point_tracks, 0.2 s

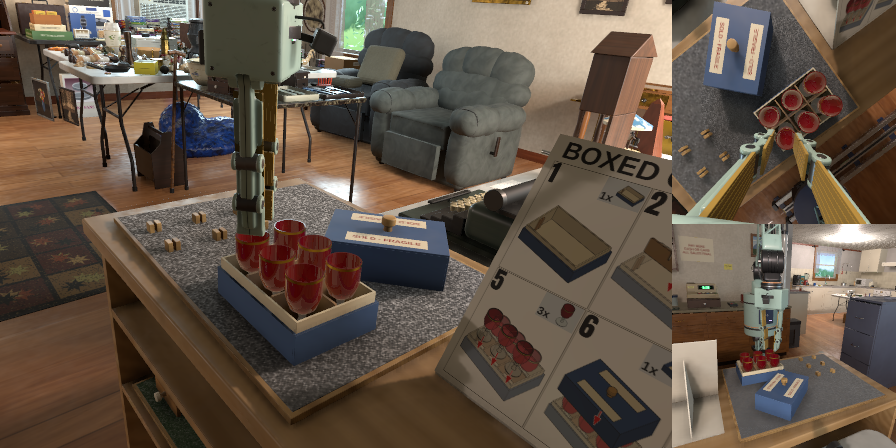R -100 -20 606, -7 91 40, -10 39 -91, 38. Base. Camera 1169, 7 -91 -40
0: (255.7, 111.3, 0.558)
1: (260.8, 199.1, 0.633)
2: (249.1, 216.1, 0.579)
base: (0.000, 0.000, 0.000)

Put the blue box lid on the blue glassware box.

0: (289.0, 105.1, 0.577)
1: (289.7, 191.2, 0.651)
2: (281.1, 206.7, 0.598)
